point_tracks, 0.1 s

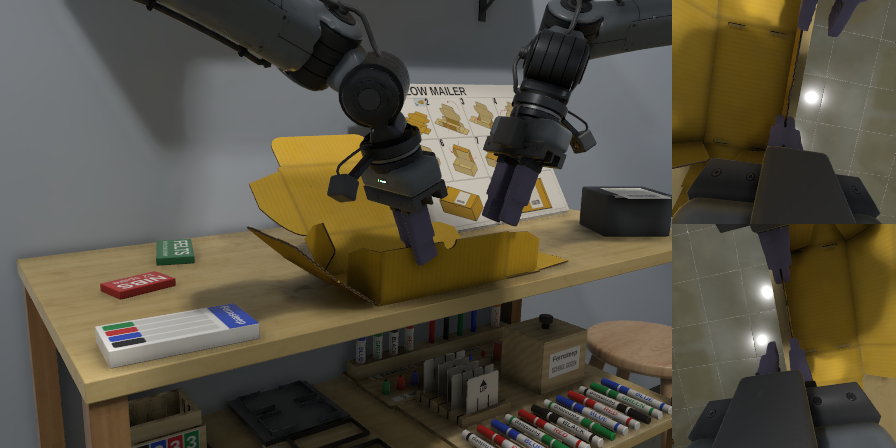R 214 -15 823, -34 94 -1, -54 -19 82, 18. L 105 33 778, 30 86 41, 54 20 -82, 2. Base. Camera 254, 0 -98 -21
0: (532.0, 124.4, 0.824)
1: (512.3, 214.3, 0.807)
2: (489.9, 209.1, 0.839)
10: (395.0, 160.9, 0.730)
11: (426.6, 251.7, 0.769)
12: (414.8, 247.5, 0.787)
base: (0.000, 0.000, 0.000)

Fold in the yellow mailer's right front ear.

0: (561.2, 124.7, 0.836)
1: (536.5, 211.6, 0.825)
2: (524.2, 209.1, 0.842)
10: (395.8, 161.6, 0.730)
11: (427.0, 252.2, 0.770)
12: (416.3, 248.4, 0.786)
